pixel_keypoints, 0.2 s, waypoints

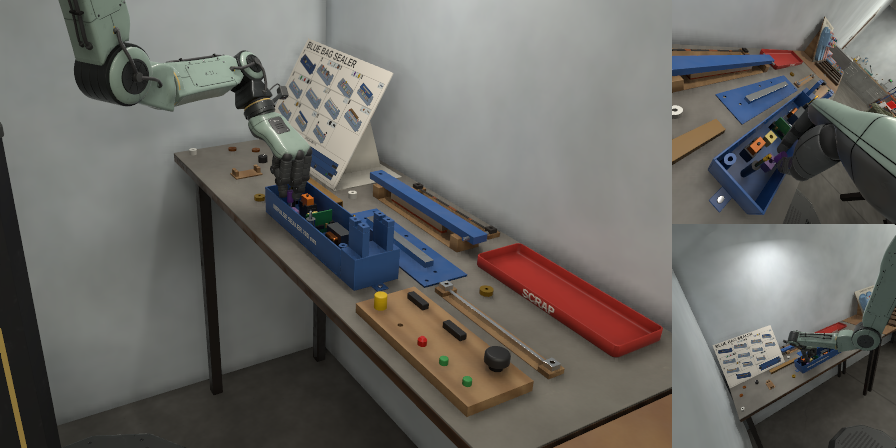R -93 -70 1515, 0 91 42, 70 30 -65, 0, tips 10 43 148, 22 68 151, 8 54 75, -14 52 68. Base. Camera 671, 2 -90 -43

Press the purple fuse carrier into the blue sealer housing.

R454367500452447500458451500t505514497i502486495m500499501r500500500 B500500500
